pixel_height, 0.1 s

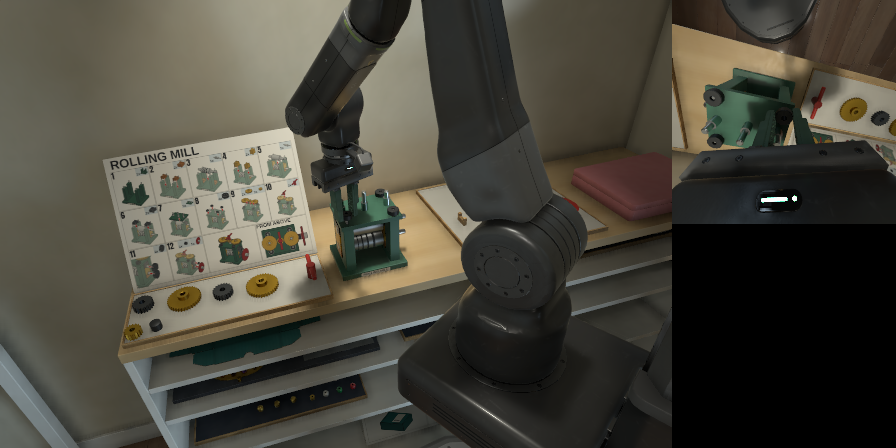R -21 467 743, 0 100 0, -84 0 -54, 24. Camera 629, -5 55 83, 100 9 0

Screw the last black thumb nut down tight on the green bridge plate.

R345215154500500500477
